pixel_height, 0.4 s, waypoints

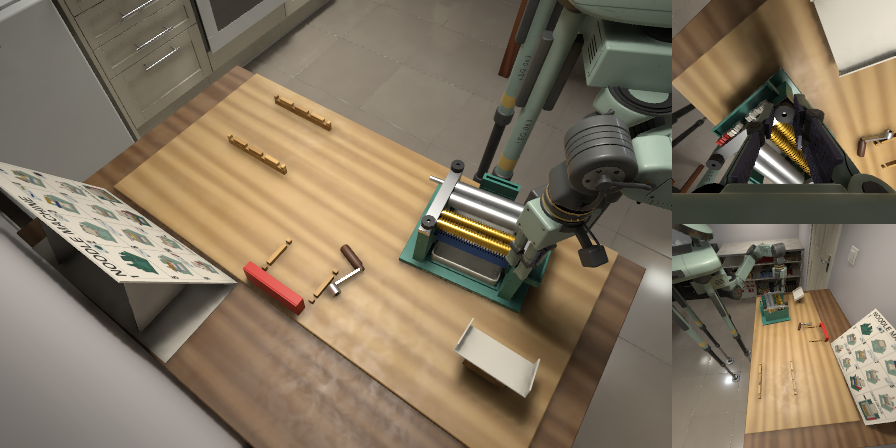R 289 637 347, 0 100 0, -93 0 -37, 23. Base. Camera 795, -3 83 55, 100 3 0

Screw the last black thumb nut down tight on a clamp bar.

R527258159500612500492 B500500500
